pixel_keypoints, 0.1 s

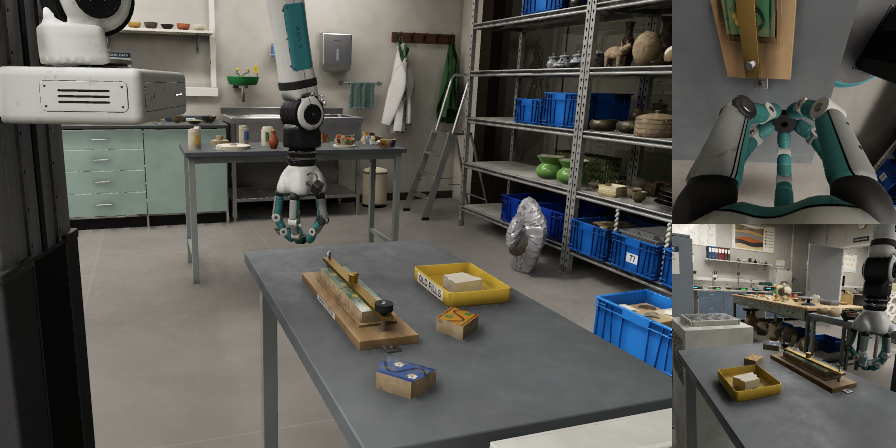R -71 24 1249, -1 97 23, -83 -14 54, 24, tips 0 -19 145, 18 -6 145, 12 17 145, -11 16 145, -18 -6 145. Base. Camera 397, 2 -97 -23

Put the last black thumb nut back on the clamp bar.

R476423483483510491469508477t500510495i484504491m490487491r510487492l515506491 B500500500
